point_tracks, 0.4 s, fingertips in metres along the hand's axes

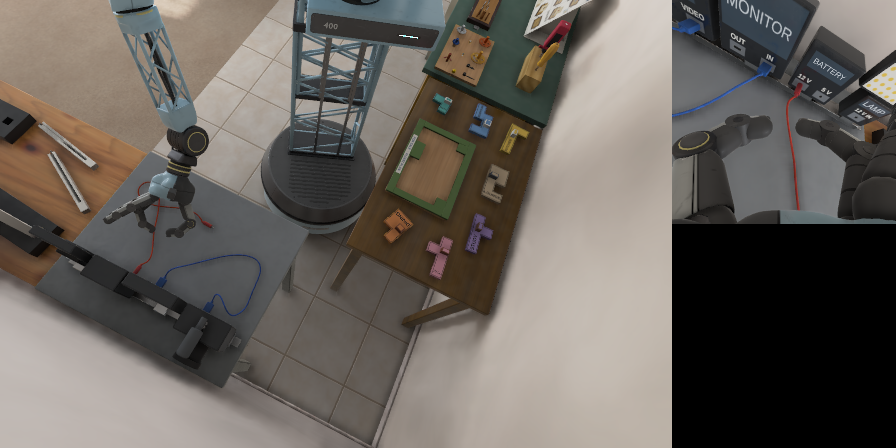R -495 26 1023, -34 93 15, -89 -27 -37, 26, tips 0 -25 158, 30 125 157, 0 24 160, -30 124 157. Base. Camera 1113, 13 -37 -92
0: (170.9, 192.0, 1.006)
1: (167.7, 234.2, 1.032)
2: (150.3, 230.0, 1.015)
3 thumb: (0.000, -0.025, 0.158)
4 index: (0.030, 0.125, 0.157)
5 middle: (0.000, 0.024, 0.160)
6 ring: (-0.030, 0.124, 0.157)
base: (0.000, 0.000, 0.000)

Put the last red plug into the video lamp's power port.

0: (174.9, 176.9, 1.030)
1: (182.5, 218.9, 1.057)
2: (165.1, 218.6, 1.036)
3 thumb: (0.000, -0.026, 0.158)
6 ring: (-0.030, 0.125, 0.157)
